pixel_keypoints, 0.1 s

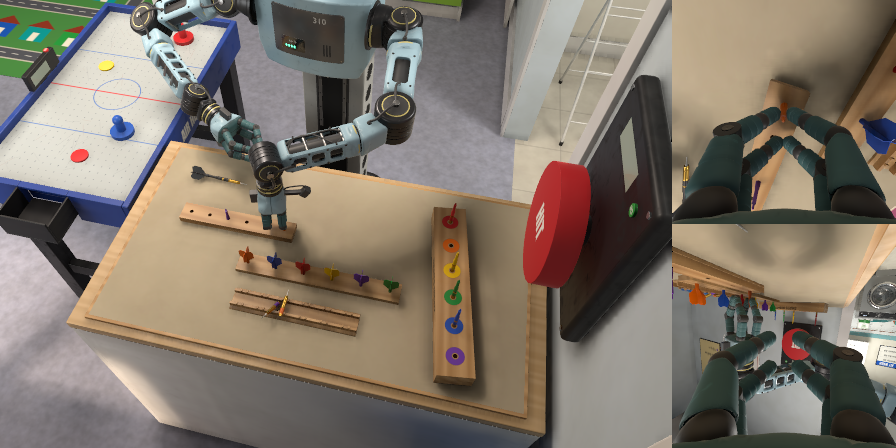R -213 -191 1397, 74 64 -19, 63 -58 52, 16, tips 19 -16 131, 19 16 131, -19 16 131, -19 -16 131. L -148 -4 1337, 1 59 81, 7 81 -59, 4, tips 19 10 131, 19 -11 132, -19 -8 131, -19 6 131. Base. Camera 1142, 0 -58 -81

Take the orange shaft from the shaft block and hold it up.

R385347500t500500500i500501500m500500500r500500500 L434446494440497496440489493t500490496i500515493m500513493r500487492 B500500500
